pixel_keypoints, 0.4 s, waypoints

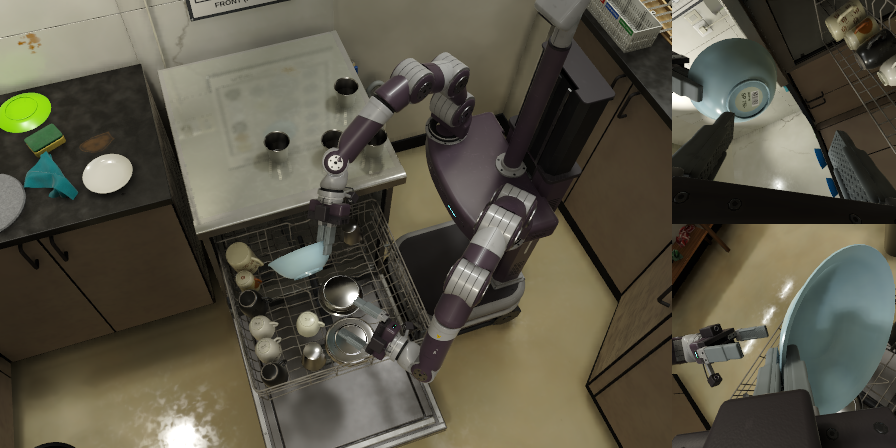R -29 64 1519, -12 98 18, -86 -20 47, 7. L 40 244 1555, -82 -49 27, -36 83 43, 94. Base. Camera 2241, 0 -53 -85

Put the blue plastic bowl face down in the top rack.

R493467500491537501484534499 L536671505495640511507610485 B500500500
